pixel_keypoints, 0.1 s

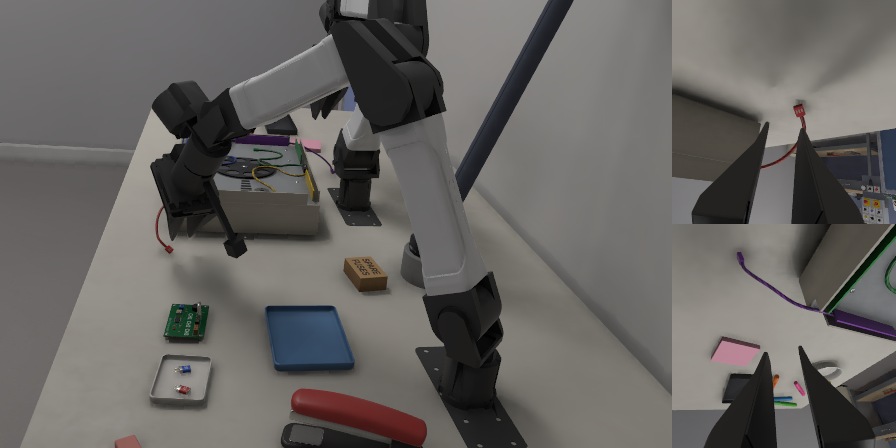R -33 -238 1467, -42 69 59, -70 16 -69, 26. L -240 14 1059, -46 46 76, -80 15 -58, 26. Camera 489, 10 -92 -39

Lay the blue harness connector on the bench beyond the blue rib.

R492261498479333496465333500 L371429489333491490361485490
